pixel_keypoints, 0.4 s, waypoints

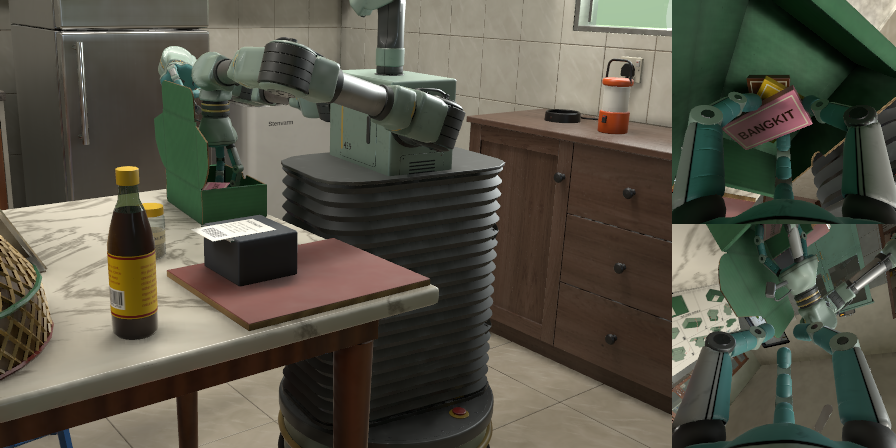R -352 -302 1861, 25 45 -86, 58 -78 -24, 26, tips 0 -21 147, 18 10 147, -18 10 147. L -259 -86 1748, -2 96 28, 2 -28 96, 52, tips 0 31 146, 31 -19 146, -29 -18 147. Base. Camera 453, 2 -96 -27

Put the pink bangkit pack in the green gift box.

R344282500342318500354290500t500500500i500500500m500500500 L380357499384435495379444503t500497499i490503497m510503497 B500500500
